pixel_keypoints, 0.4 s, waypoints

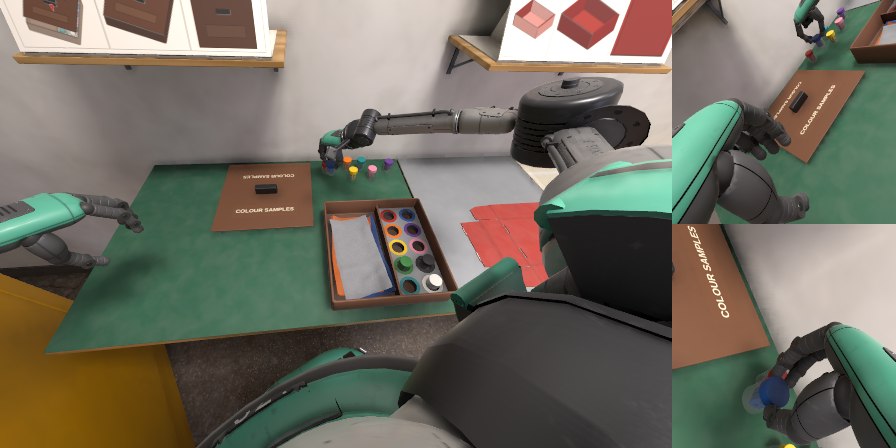R -15 -201 727, -3 43 90, -70 -66 29, 25, tips 15 26 124, 24 67 125, 6 65 125, -10 42 56, -22 42 51. L -363 31 371, 6 42 90, -45 82 -35, 50, tips 15 -14 124, 21 -79 126, 4 -79 125, -13 -79 122, -28 -82 109. Base. Head -30 48. Camera 558, 5 -60 -80

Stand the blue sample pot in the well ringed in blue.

R513357437513408449506400444t501512497i499493498m500496498r500502499l500500500 L185473498263556496299498501t500500500i500500500m500500500r500500500l500500500 B500500500 E501500
